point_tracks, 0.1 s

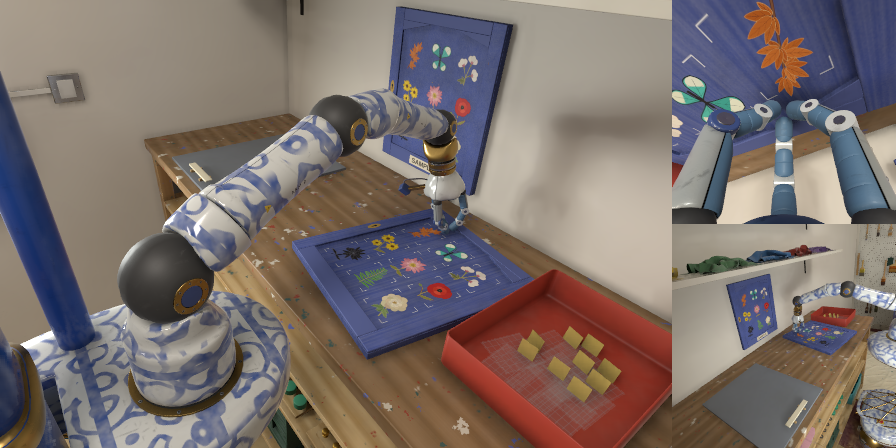R 270 4 1054, 20 84 51, 58 -52 63, 7, tips 0 -12 147, 10 6 147, -10 6 147. Base. Camera 593, 3 -85 -53
0: (442.6, 180.8, 0.993)
1: (444.2, 227.7, 1.045)
2: (448.9, 221.8, 1.062)
3: (0.000, -0.012, 0.147)
4: (0.010, 0.006, 0.147)
5: (-0.010, 0.006, 0.147)
base: (0.000, 0.000, 0.000)

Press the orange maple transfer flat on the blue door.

0: (442.9, 183.3, 0.997)
1: (445.8, 230.0, 1.048)
2: (451.0, 224.1, 1.064)
3: (0.000, -0.012, 0.148)
4: (0.010, 0.005, 0.147)
